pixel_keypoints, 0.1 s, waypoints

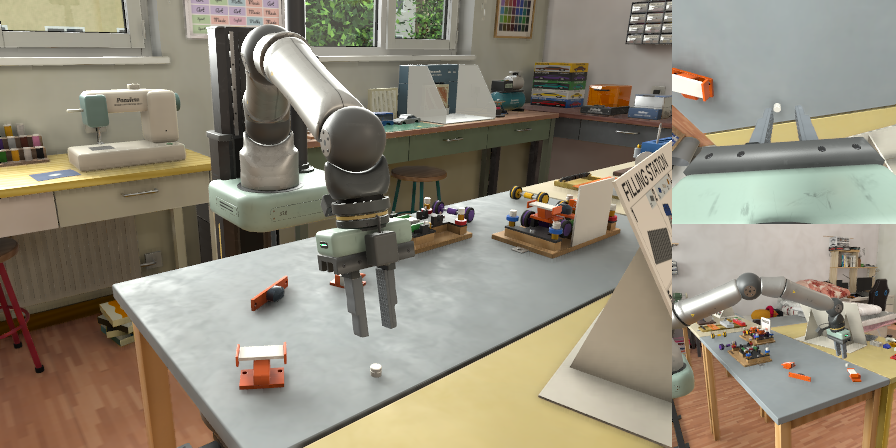R 47 120 652, 12 99 11, 86 -16 48, 31. Camera 373, 0 -95 -31

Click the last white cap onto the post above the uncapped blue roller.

R527521469521678464557661465
